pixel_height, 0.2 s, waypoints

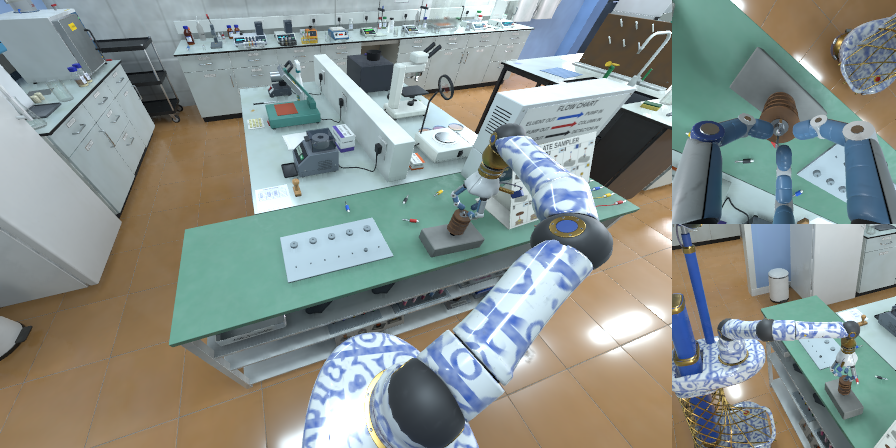R 427 558 566, 1 100 0, -90 0 -43, 24, tips 0 -21 133, 17 10 133, -17 10 133. Base. Camera 732, 0 74 67, 100 0 0

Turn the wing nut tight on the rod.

R466213162500458500493t500501499i498498499m502499499 B500500500
